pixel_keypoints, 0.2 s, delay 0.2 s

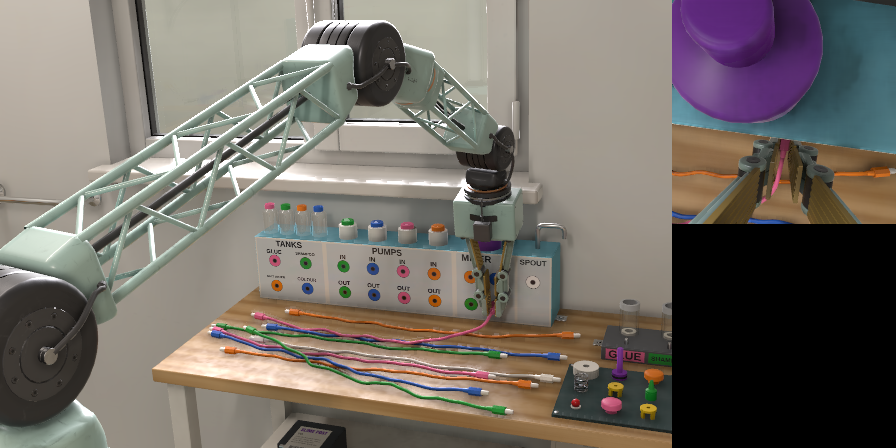R 317 159 1831, 12 90 42, 92 6 -38, 13. Camera 761, -6 -95 -29

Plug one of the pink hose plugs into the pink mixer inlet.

R653534506652609507662610509
